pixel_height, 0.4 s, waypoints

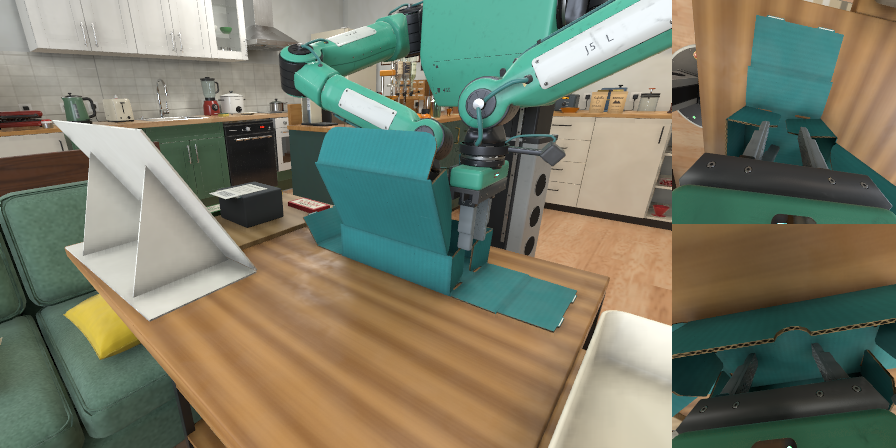R 134 286 629, -19 96 -20, 73 0 -68, 79. L 219 225 538, 0 100 0, -68 0 -73, 43. Base. Camera 303, -1 35 94, 100 2 0

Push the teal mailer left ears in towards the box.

R406253006501500500501 L472244064499499500495 B500500500
